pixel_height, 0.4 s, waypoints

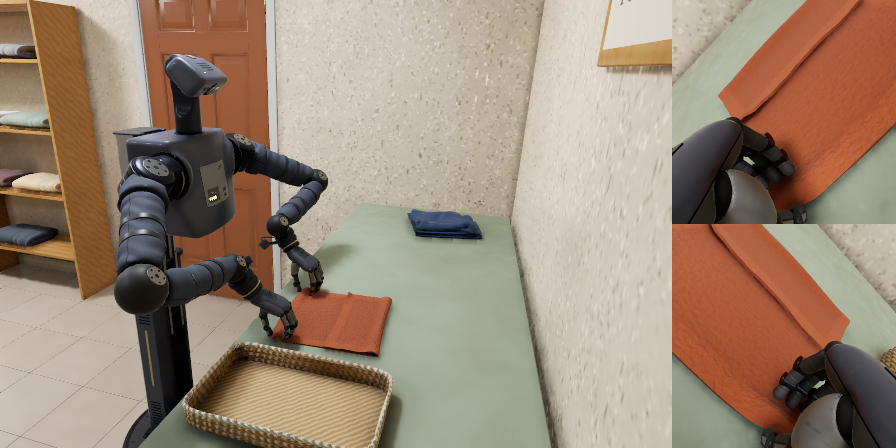R -143 674 1061, 3 100 0, 100 -3 0, 28, tips 16 26 124, 21 69 126, 4 68 125, -13 68 122, -27 71 109. L -86 674 1304, 3 100 -1, -88 3 47, 29, tips 15 -25 124, 21 -69 126, 4 -69 125, -12 -67 122, -28 -70 109. Base. Camera 691, 1 33 95, 100 -2 0

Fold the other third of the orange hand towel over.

R279331016500500500486t499507500i500492500m500492500r500492500l500492500 L306289015500500501485t499494500i500511499m500508500r500510500l500508500 B500500500
